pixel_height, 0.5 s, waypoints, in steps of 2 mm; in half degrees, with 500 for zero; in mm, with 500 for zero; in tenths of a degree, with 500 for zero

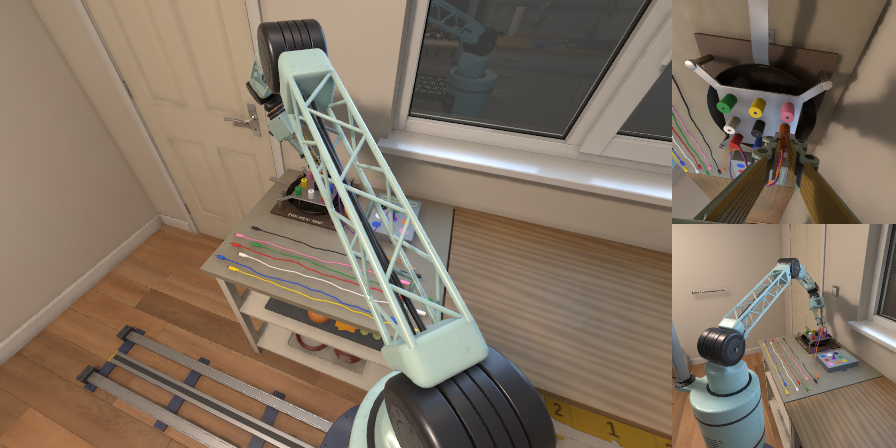R -75 629 956, 53 82 -21, 35 1 94, 10. Base. Camera 1560, 0 71 71, 100 0 0

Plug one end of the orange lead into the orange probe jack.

R316166465500500500515 B500500500
